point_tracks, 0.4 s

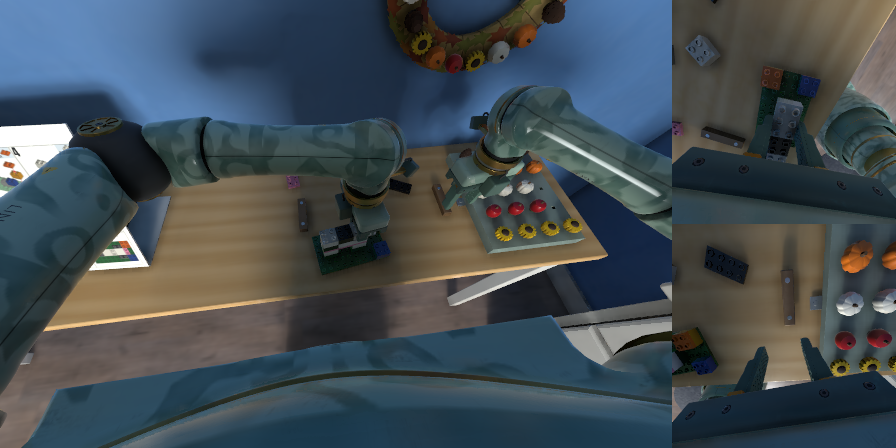R 268 -52 524, 0 47 88, 96 -24 13, 46. L 46 7 490, 1 47 88, 28 85 -45, 30. Base. Camera 530, 0 -47 -88
0: (490.0, 160.3, 0.418)
1: (444.8, 202.6, 0.520)
2: (472.2, 195.5, 0.529)
10: (363.3, 191.9, 0.384)
11: (361.7, 237.3, 0.479)
12: (353.8, 216.0, 0.502)
base: (0.000, 0.000, 0.000)

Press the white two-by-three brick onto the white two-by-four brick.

10: (362.6, 195.7, 0.395)
11: (360.4, 237.4, 0.491)
12: (354.2, 220.5, 0.510)
